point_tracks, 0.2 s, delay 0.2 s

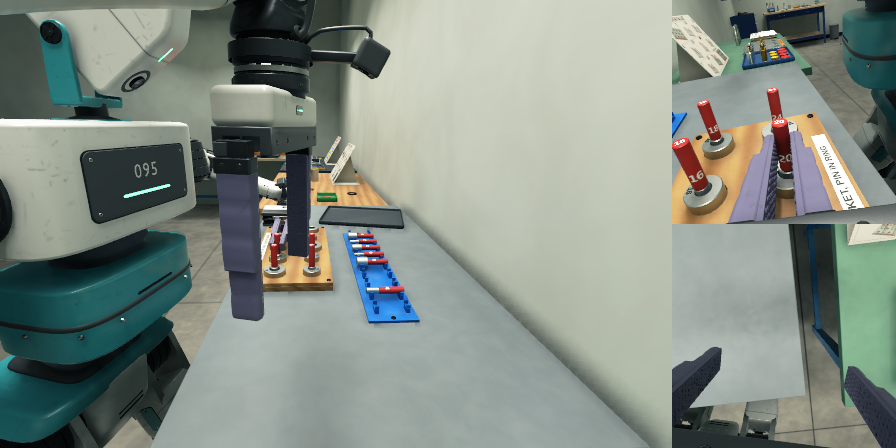R -58 45 338, -2 96 29, -19 28 -94, 128. L -151 53 868, -2 54 -84, -100 -2 1, 14. Base. Camera 367, 2 -96 -29
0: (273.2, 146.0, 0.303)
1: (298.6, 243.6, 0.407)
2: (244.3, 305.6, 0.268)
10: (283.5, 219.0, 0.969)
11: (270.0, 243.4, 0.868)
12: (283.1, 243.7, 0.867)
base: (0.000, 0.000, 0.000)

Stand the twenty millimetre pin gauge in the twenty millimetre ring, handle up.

0: (273.3, 145.9, 0.303)
1: (298.7, 243.5, 0.407)
2: (244.4, 305.5, 0.268)
10: (283.5, 219.0, 0.969)
11: (266.7, 243.4, 0.868)
12: (286.3, 243.8, 0.867)
